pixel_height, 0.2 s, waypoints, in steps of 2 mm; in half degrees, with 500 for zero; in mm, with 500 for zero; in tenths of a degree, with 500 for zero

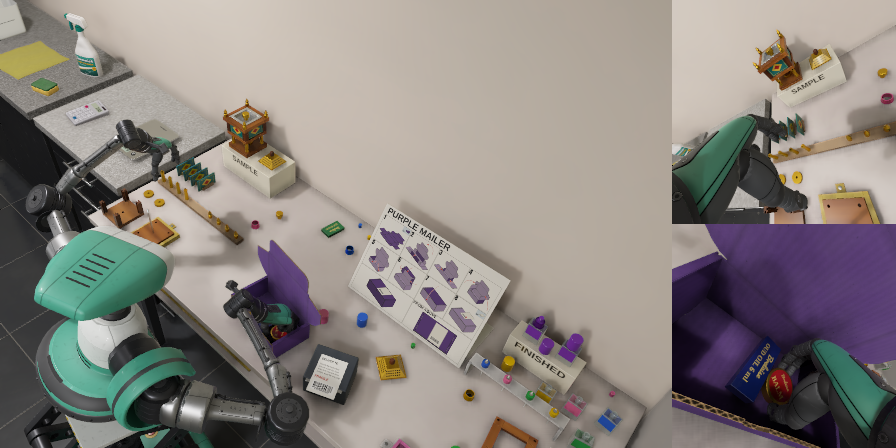R -88 1399 944, 10 99 -11, 85 -3 53, 46, tips 14 15 124, 24 76 126, 7 76 125, -10 43 56, -22 41 51. L -475 1178 1395, -2 100 1, -41 0 -91, 87, tips 15 4 124, 24 -98 125, 6 -98 125, -10 -40 66, -21 -39 60. Base. Camera 2267, 4 71 71, 100 -5 0

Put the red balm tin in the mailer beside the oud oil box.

R279332433499500501485t501509499i500495500m500496499r500499500l501499500 L165167544500500500500t500500500m500500500r500500500l500500500 B500500500
